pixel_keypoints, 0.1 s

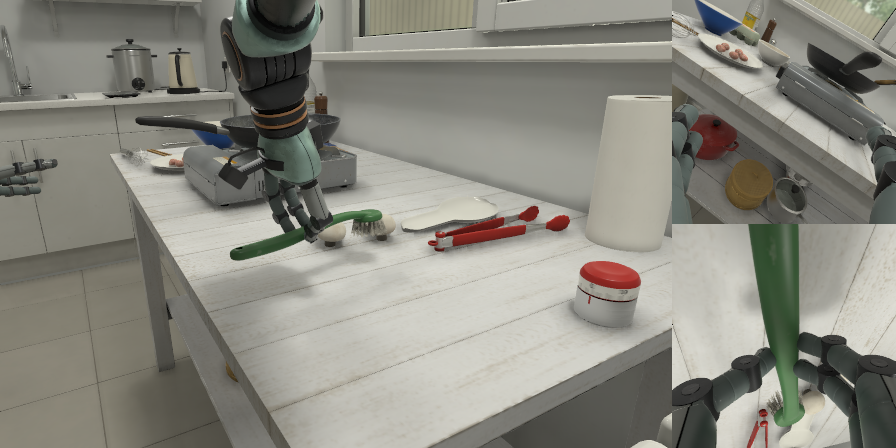R -42 4 619, 11 76 64, -64 -44 63, 13, tips 0 -14 144, 12 17 147, -12 15 145. L -597 -98 965, 69 -18 70, 67 -22 -71, 126, tips 0 75 145, 12 -74 147, -12 -74 147. Camera 1093, -1 -94 -33

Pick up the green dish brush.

R447380513470503520460493506t500529482i500473487m500476489 L138437500
